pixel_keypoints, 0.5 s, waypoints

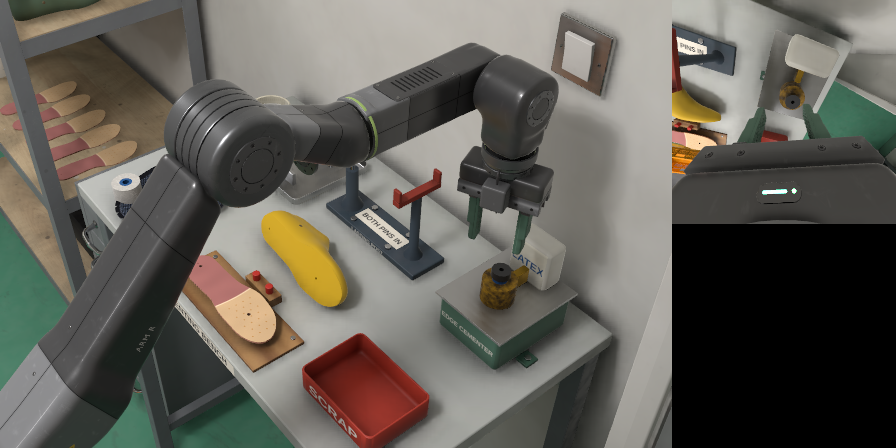R 219 16 1152, 1 75 66, 87 32 -38, 53. Base. Camera 953, -1 -75 -66

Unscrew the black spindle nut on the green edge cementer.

R671427505
